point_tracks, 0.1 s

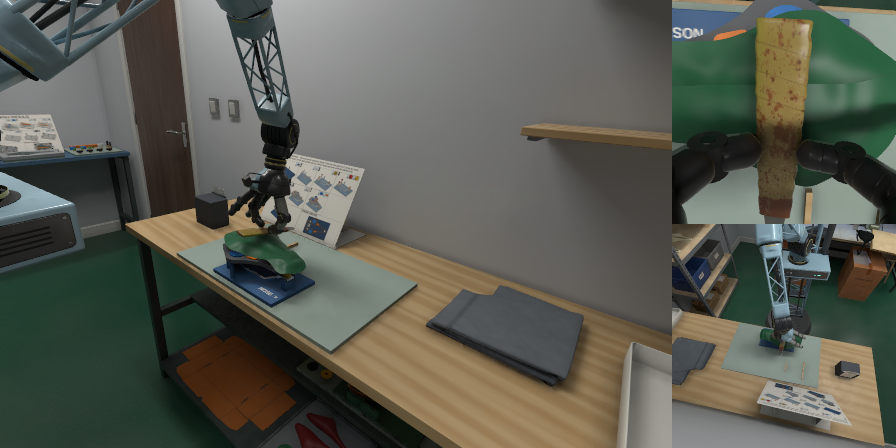R -205 13 998, -20 95 23, -75 -30 59, 25, tips 0 -29 160, 30 127 155, 0 19 159, -30 120 161. Base. Camera 514, 4 -93 -36
0: (270.6, 187.0, 0.971)
1: (269.1, 229.9, 0.985)
2: (259.3, 225.2, 1.012)
3: (0.000, -0.029, 0.160)
4: (0.030, 0.127, 0.155)
5: (0.000, 0.019, 0.159)
6: (-0.030, 0.120, 0.161)
base: (0.000, 0.000, 0.000)

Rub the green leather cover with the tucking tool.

0: (275.1, 188.5, 1.005)
1: (270.0, 229.4, 1.013)
2: (263.5, 226.6, 1.031)
3: (0.000, -0.023, 0.157)
4: (0.030, 0.126, 0.155)
5: (0.000, 0.010, 0.154)
6: (-0.030, 0.124, 0.157)
